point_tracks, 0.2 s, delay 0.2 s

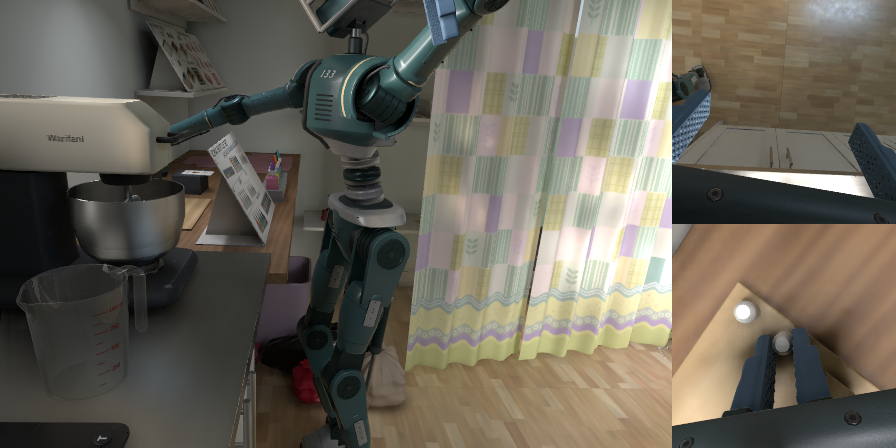R -685 -112 1754, -34 82 47, 59 -21 78, 15. L 151 -268 679, 27 93 26, -8 29 -95, 110. Base. Camera 1321, 5 -95 -30
0: (151.0, 163.1, 1.697)
1: (141.4, 192.9, 1.740)
2: (150.1, 191.4, 1.767)
10: (423.8, -60.4, 0.648)
11: (449.6, 27.7, 0.617)
12: (437.3, 35.6, 0.741)
base: (0.000, 0.000, 0.000)

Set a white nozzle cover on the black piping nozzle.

0: (155.0, 155.8, 1.698)
1: (146.3, 185.5, 1.744)
2: (152.9, 184.4, 1.765)
10: (423.8, -60.3, 0.648)
11: (449.5, 27.8, 0.617)
12: (437.3, 35.7, 0.741)
